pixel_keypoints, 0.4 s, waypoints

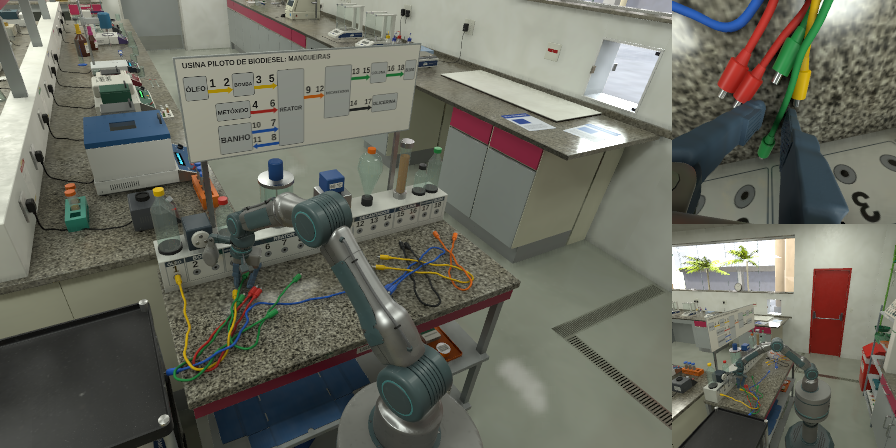R -315 192 1397, -18 79 59, -98 -15 -10, 25. Base. Camera 962, 4 -83 -55

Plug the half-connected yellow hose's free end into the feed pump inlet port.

R407545500408587499401586501 B500500500
